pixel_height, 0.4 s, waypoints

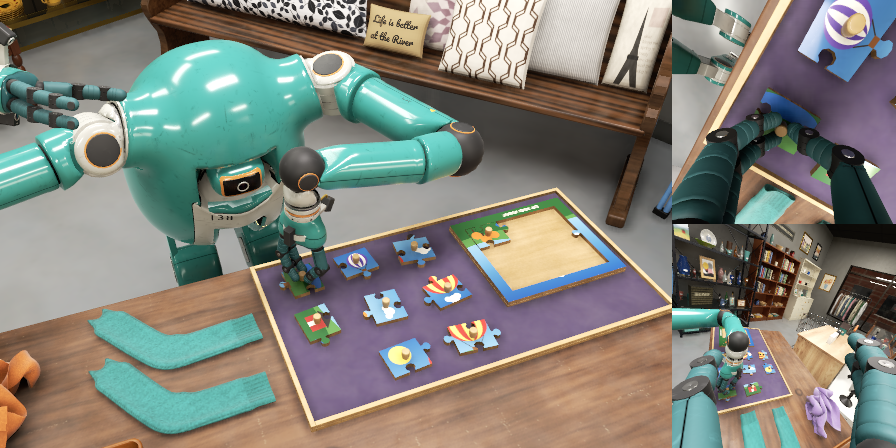R -323 434 753, 98 12 -13, -8 -36 -93, 126, tips 0 -75 146, 12 74 147, -12 74 147. L -71 839 844, -4 100 3, 79 5 -61, 4, tips 0 12 146, 12 -10 147, -12 -9 147. Base. Camera 873, -1 65 76, 100 2 0

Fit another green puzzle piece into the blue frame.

R091102439500500500500 L304263055492499498496t500494497i500504498m500503498 B500500500
